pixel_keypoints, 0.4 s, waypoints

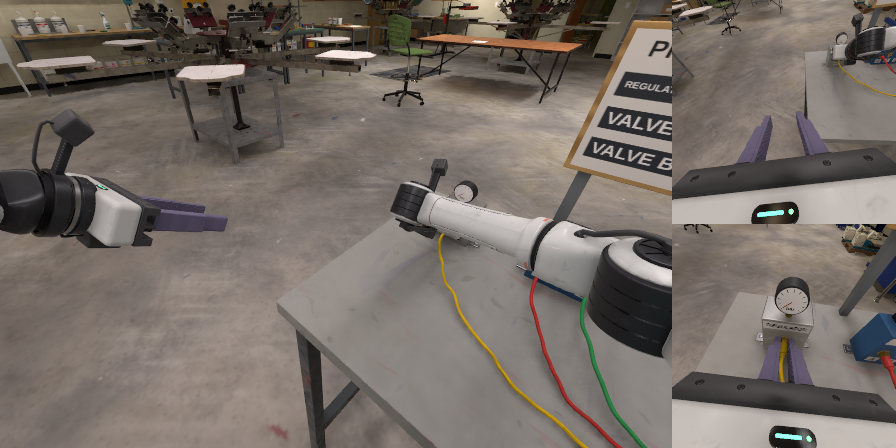R 271 1 720, 56 13 82, 72 42 -56, 13. L -205 -11 485, 46 6 89, 83 34 -45, 45. Base. Camera 490, 0 -80 -60

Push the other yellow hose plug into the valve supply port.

R598489499604494504623507492 L291478499 B500500500
